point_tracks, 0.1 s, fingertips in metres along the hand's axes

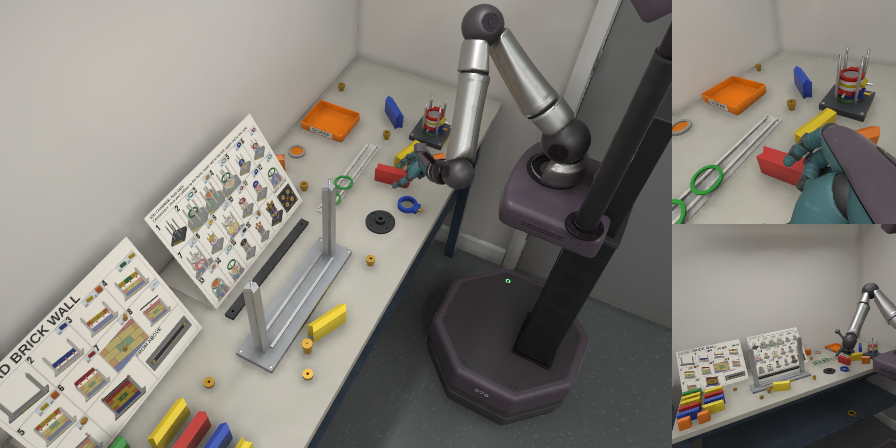R 173 -137 1632, -66 38 65, 21 -74 64, 42, tips 15 8 124, 15 86 125, 7 43 74, -10 40 66, -21 39 59. Base. Camera 1258, 0 -65 -76
0: (430.7, 153.9, 1.554)
1: (396.0, 181.4, 1.612)
2: (399.3, 166.0, 1.652)
3 thumb: (0.015, 0.008, 0.124)
4 index: (0.015, 0.086, 0.125)
5 middle: (0.007, 0.043, 0.074)
6 ring: (-0.010, 0.040, 0.066)
7 little: (-0.021, 0.039, 0.059)
base: (0.000, 0.000, 0.000)

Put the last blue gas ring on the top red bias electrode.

0: (437.7, 166.5, 1.544)
1: (401.3, 187.9, 1.615)
2: (409.2, 173.6, 1.652)
3 thumb: (0.015, 0.007, 0.124)
4 index: (0.015, 0.087, 0.125)
5 middle: (0.007, 0.044, 0.073)
